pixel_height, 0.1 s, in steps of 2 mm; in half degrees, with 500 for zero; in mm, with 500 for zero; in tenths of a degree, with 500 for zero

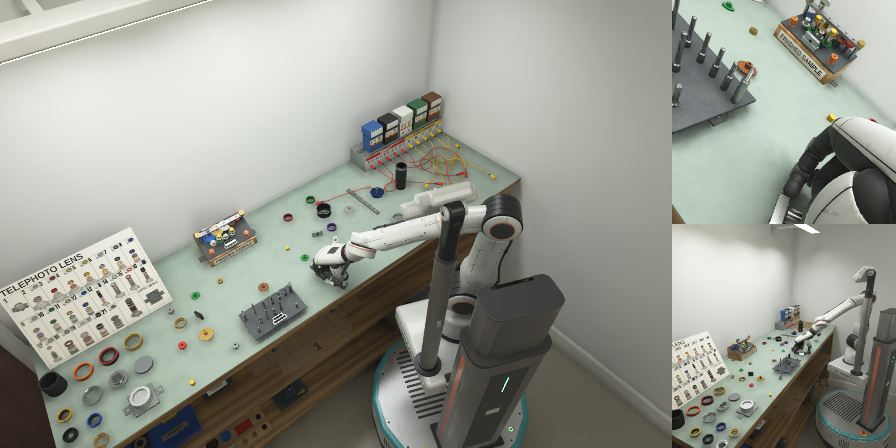R -106 1291 958, 0 100 -1, -82 1 57, 18, tips 24 39 154, 25 93 156, 9 63 91, -15 60 82, -31 59 74. Base. Camera 2110, -5 72 69, 100 7 0

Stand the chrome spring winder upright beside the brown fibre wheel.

R331280410501486501485t500503500i500497499m500500501r500500500l501500500 B500500500
